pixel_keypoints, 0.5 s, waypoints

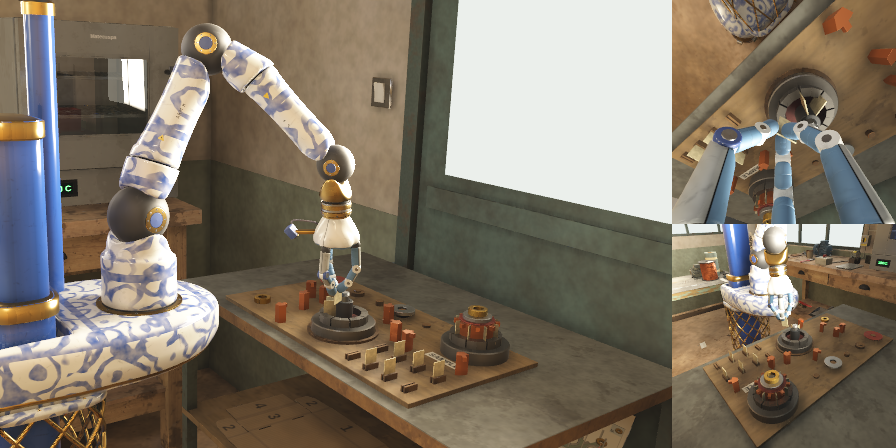R 2 125 1502, 1 96 29, 54 -25 80, 3, tips 0 -16 147, 6 2 145, -6 2 145. Base. Camera 583, 5 -97 -23

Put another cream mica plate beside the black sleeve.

R496524507493611505500604509t500502499i480497488m518498489 B500500500
